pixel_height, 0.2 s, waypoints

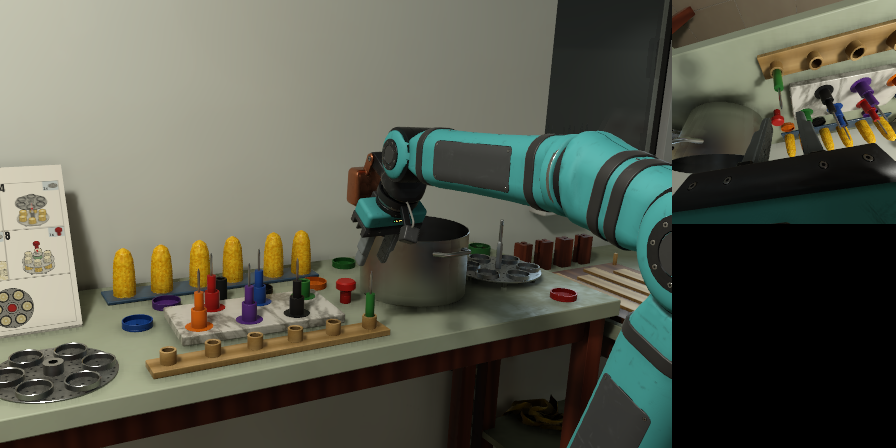R 74 362 1216, -23 87 44, -88 0 -47, 34. Camera 505, 1 24 97, 100 -3 0

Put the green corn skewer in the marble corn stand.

R370281097499500500500
